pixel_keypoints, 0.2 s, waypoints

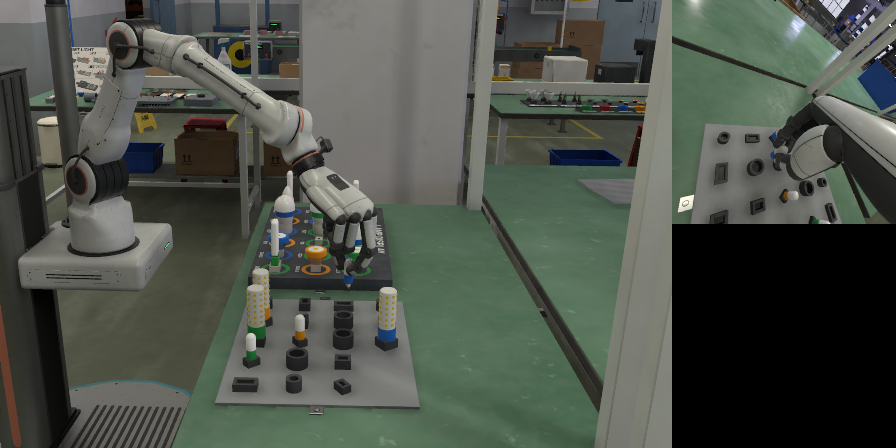R 24 76 1395, -1 95 31, 82 19 -54, 7, tips 21 53 176, 34 80 178, 9 82 177, -15 61 79, -31 60 72. Base. Camera 662, 1 -95 -32

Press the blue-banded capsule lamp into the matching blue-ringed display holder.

R514450535508533533517536536t502514495i498492497m499494497r500501500l501500500 B500500500
